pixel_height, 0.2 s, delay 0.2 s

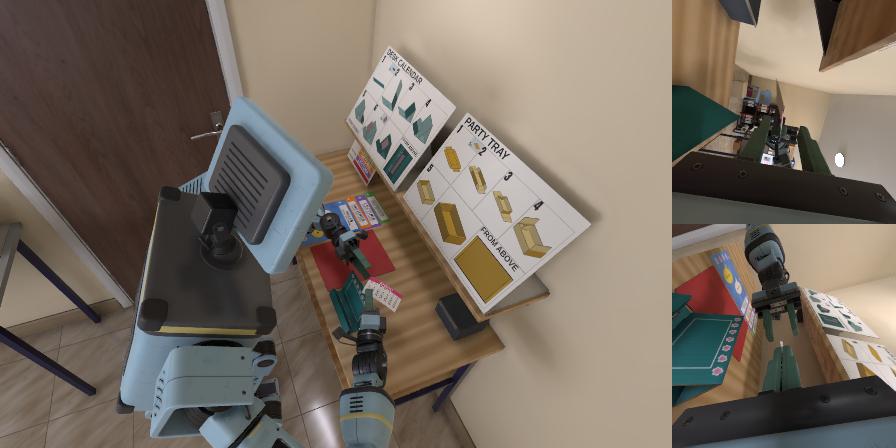R 93 916 544, 5 0 100, 1 -100 0, 0. L 91 918 629, 51 -1 -86, -1 -100 0, 39. Base. Camera 1106, 0 75 66, 100 0 0

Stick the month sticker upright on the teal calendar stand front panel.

R368293191 L367276186500499501492
